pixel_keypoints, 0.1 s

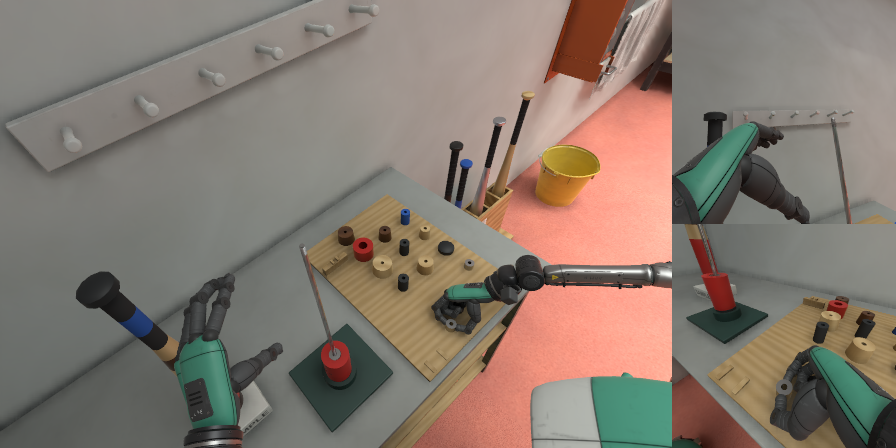R 269 245 850, -21 92 34, -82 -36 44, 9, tips 18 29 107, 18 62 108, 7 44 69, -10 40 61, -21 40 55. L -114 125 480, 26 -39 89, 54 82 20, 96, tips 15 12 123, 21 -106 124, 4 -106 125, -13 -107 122, -28 -104 102. Base. Camera 839, -11 -66 -75

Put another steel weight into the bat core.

R630581483616650486609644481t500509496i502490495m500500498r500500498l500500499 L361743500i500500500m500500500 B500500500
